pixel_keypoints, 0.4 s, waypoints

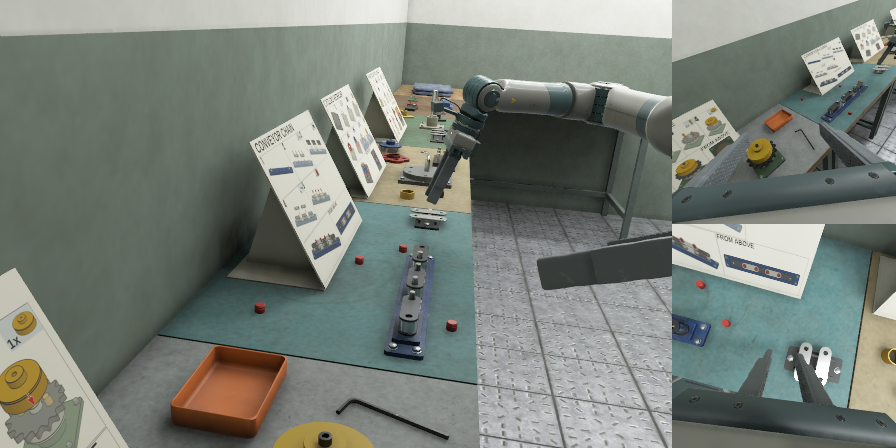R 229 -69 1463, -39 86 32, 7 -32 95, 43. L 214 31 509, -69 19 70, 70 -7 71, 128. Base. Camera 488, 6 -94 -32

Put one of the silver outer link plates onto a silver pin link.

R617392531595461534596451533 B500500500
